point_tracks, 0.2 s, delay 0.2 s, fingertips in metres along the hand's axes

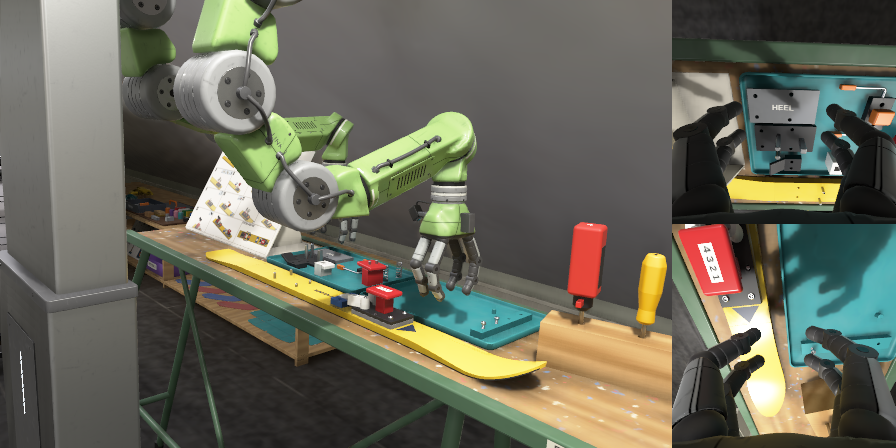R 189 110 1017, -1 99 14, 80 -8 60, 49, tips 18 -33 146, 18 32 146, -18 32 146, -18 -32 146. L -10 22 1485, -4 98 20, 66 18 -73, 94, tips 18 55 147, 18 -55 147, -18 -55 147, -18 55 147. Base. Camera 1249, 4 -98 -20
0: (447.0, 218.0, 1.000)
1: (430.6, 289.8, 0.996)
2: (458.1, 283.9, 1.038)
3 thumb: (0.018, -0.033, 0.146)
4 index: (0.018, 0.032, 0.146)
5 middle: (-0.018, 0.032, 0.146)
6 ring: (-0.018, -0.032, 0.146)
10: (332.7, 184.4, 1.461)
11: (346.2, 235.9, 1.444)
12: (316.8, 227.5, 1.527)
13 thumb: (0.018, 0.055, 0.147)
14 index: (0.018, -0.055, 0.147)
15 middle: (-0.018, -0.055, 0.147)
16 ring: (-0.018, 0.055, 0.147)
base: (0.000, 0.000, 0.000)

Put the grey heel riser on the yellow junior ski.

0: (487.1, 225.2, 0.989)
1: (472.6, 298.3, 0.981)
2: (500.6, 292.6, 1.020)
3 thumb: (0.018, -0.033, 0.147)
4 index: (0.018, 0.033, 0.146)
10: (332.9, 184.4, 1.460)
11: (346.4, 236.0, 1.443)
12: (316.9, 227.5, 1.527)
13 thumb: (0.018, 0.055, 0.146)
